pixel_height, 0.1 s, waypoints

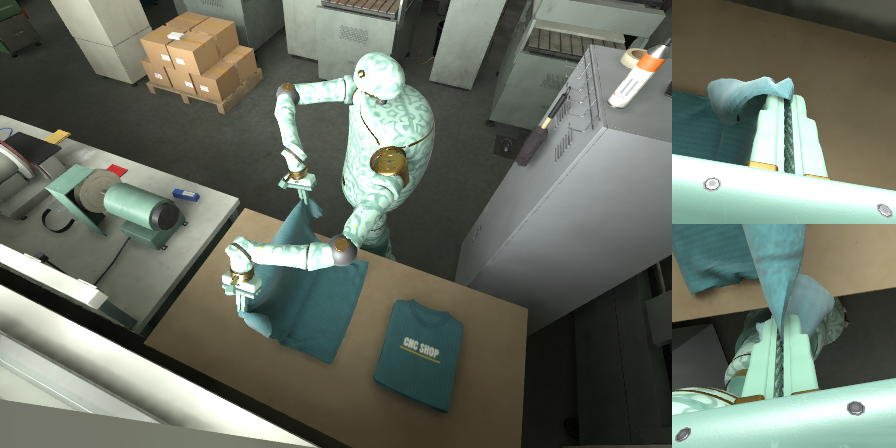R -105 971 813, 14 97 -21, -91 21 37, 3. L -278 972 365, -10 87 -49, -93 9 35, 3. Base. Camera 1283, 2 81 58, 100 -2 0

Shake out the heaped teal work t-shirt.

R304199312500500500501 L241307311500500501497 B512493500
